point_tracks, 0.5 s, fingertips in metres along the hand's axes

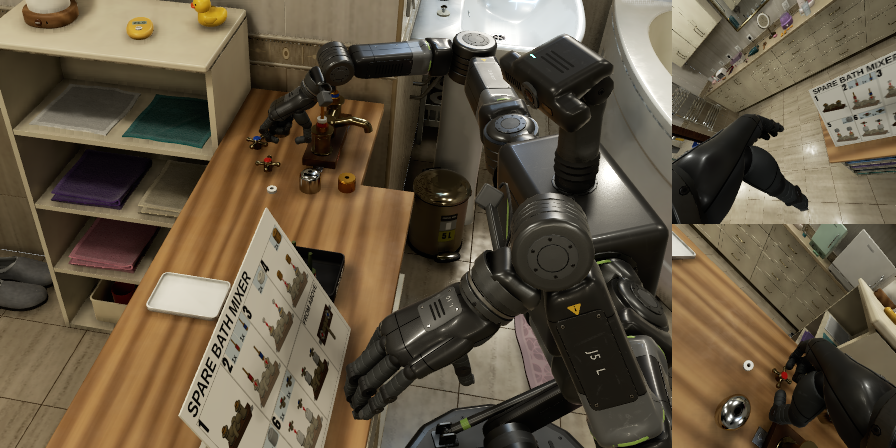R -110 -179 1691, -2 77 64, -100 -3 1, 20, tips 17 22 106, 17 71 108, 6 43 74, -10 41 66, -21 39 60. L 78 165 783, -2 77 64, 99 -9 14, 96, tips 15 12 123, 21 -106 124, 4 -106 125, -13 -107 122, -28 -104 102. Base. Camera 1838, 2 -77 -64
0: (284.9, 96.3, 1.614)
1: (295.1, 143.6, 1.691)
2: (277.1, 143.0, 1.691)
3 thumb: (0.017, 0.022, 0.106)
4 index: (0.017, 0.071, 0.108)
5 middle: (0.006, 0.043, 0.074)
6 ring: (-0.010, 0.041, 0.066)
7 little: (-0.021, 0.039, 0.060)
10: (421.7, 299.9, 0.707)
11: (464.4, 375.2, 0.791)
12: (355.7, 388.2, 0.775)
13 thumb: (0.015, 0.012, 0.123)
14 index: (0.021, -0.106, 0.124)
15 middle: (0.004, -0.106, 0.125)
16 ring: (-0.013, -0.107, 0.122)
17 little: (-0.028, -0.104, 0.102)
base: (0.000, 0.000, 0.000)

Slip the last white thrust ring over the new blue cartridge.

0: (268.6, 132.0, 1.622)
1: (279.3, 177.5, 1.698)
2: (261.4, 176.9, 1.698)
5 middle: (0.006, 0.043, 0.073)
6 ring: (-0.010, 0.041, 0.065)
7 little: (-0.021, 0.039, 0.059)
10: (420.9, 300.4, 0.707)
11: (463.8, 375.6, 0.791)
12: (355.0, 388.6, 0.775)
